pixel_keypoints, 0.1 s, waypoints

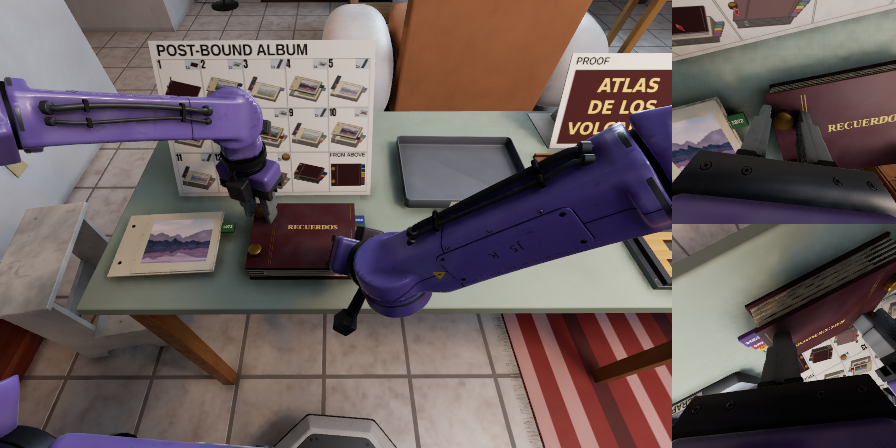R 18 48 566, -22 -4 97, -95 -23 -23, 0. L -144 -24 625, 0 60 80, 93 29 -22, 33. Base. Head 4 53. Camera 545, 0 -60 -80

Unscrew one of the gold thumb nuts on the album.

R530555505515543504504540505 L411409499432483504418476495 B500500500 E500500
